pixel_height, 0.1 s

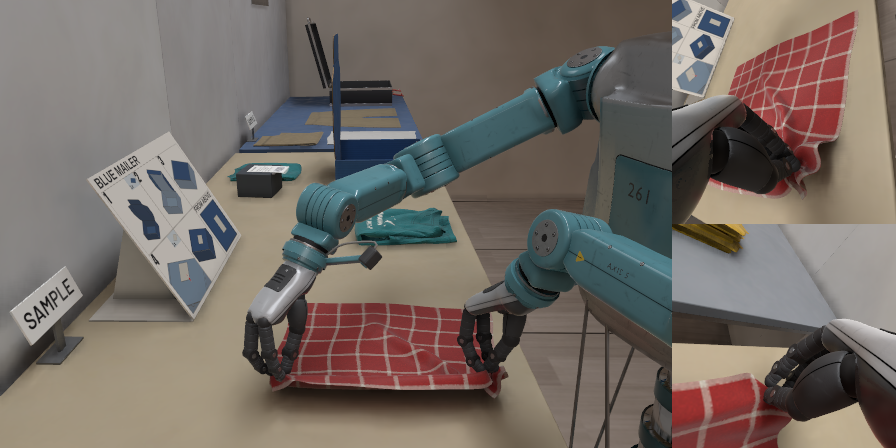R -84 439 660, 0 100 -10, -74 -6 -67, 0, tips 19 41 123, 25 55 125, 4 56 125. L 201 441 657, 0 99 -11, 61 -9 -79, 0, tips 12 -51 120, 19 -48 123, 3 -56 126. Base. Camera 503, -1 34 94, 100 2 0

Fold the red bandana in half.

R279364066499500500500t500527487i494481491m500492496 L492364063499500500500t506484492i501512494m502510495 B500500500
